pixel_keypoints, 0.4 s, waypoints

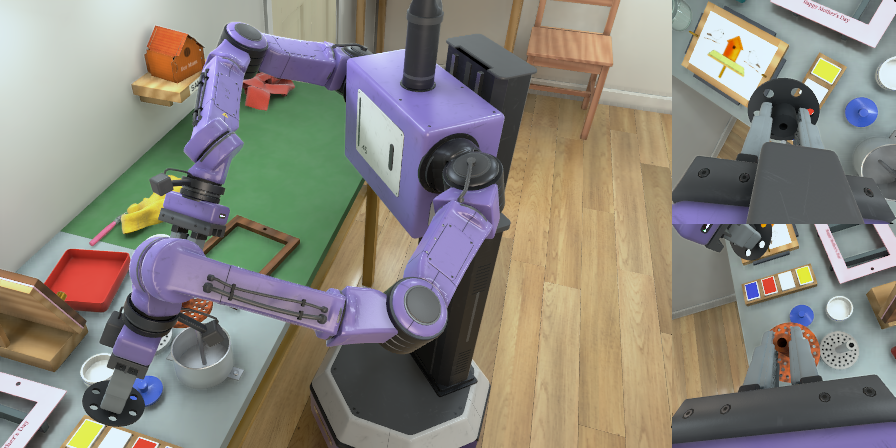R -252 78 949, -28 96 2, -91 -27 32, 17. L -299 231 814, -43 84 33, -4 -39 92, 29. Base. Camera 877, 1 -78 -63

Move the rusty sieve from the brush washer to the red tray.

R303420568281519578274512575 L311647500285742484280757517
